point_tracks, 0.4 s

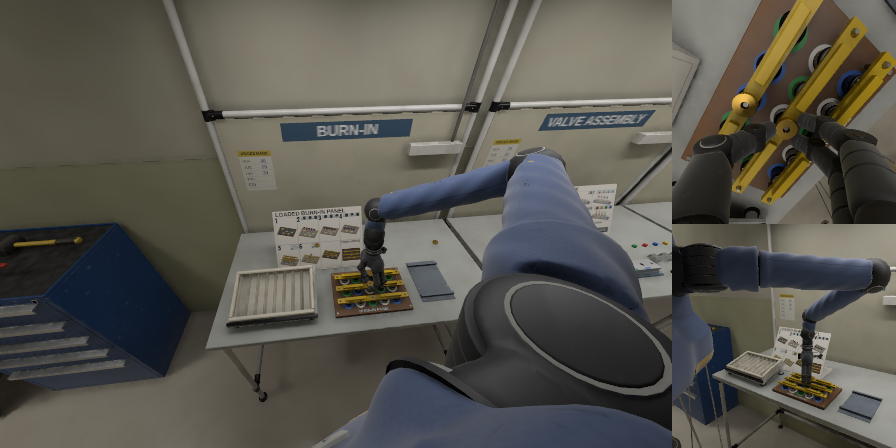R 147 254 975, 2 83 56, 61 44 -66, 22, tips 0 -21 176, 15 27 179, -15 20 177. Base. Camera 888, 0 -77 -64
0: (370.6, 261.2, 0.907)
1: (365.3, 278.4, 0.989)
2: (372.1, 284.3, 0.961)
3: (0.000, -0.021, 0.176)
4: (0.015, 0.027, 0.179)
5: (-0.015, 0.020, 0.177)
base: (0.000, 0.000, 0.000)

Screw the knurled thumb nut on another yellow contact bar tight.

0: (371.0, 261.7, 0.906)
1: (367.2, 279.9, 0.982)
2: (370.9, 283.4, 0.966)
3: (0.000, 0.000, 0.167)
4: (0.015, 0.003, 0.171)
5: (-0.015, 0.003, 0.172)
